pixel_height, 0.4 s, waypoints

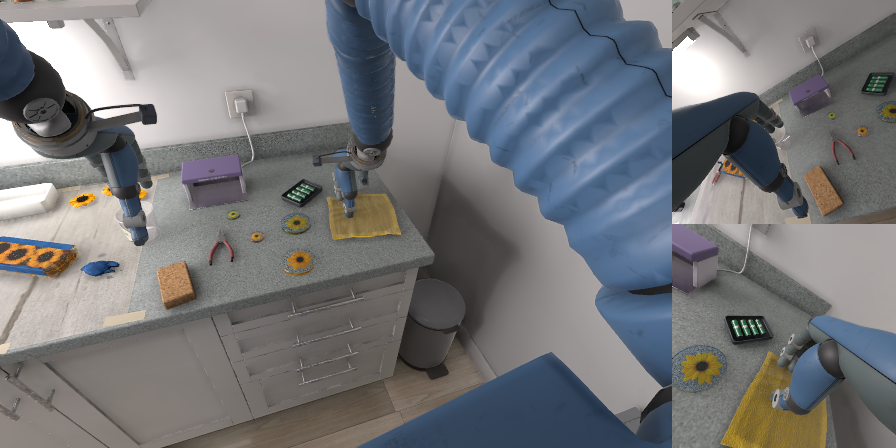R 34 595 783, 1 100 0, -13 0 99, 54, tips 27 36 198, 41 114 200, 11 116 200, -18 65 107. L -388 411 531, 0 100 0, 39 0 -92, 154, tips 26 17 196, 37 -167 198, 7 -168 200, -22 -169 194. Camera 624, 0 66 75, 100 0 0

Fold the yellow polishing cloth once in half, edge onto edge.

R356178087502500501501t500499501i500501500m500500500r500500500 L138203213500500500500
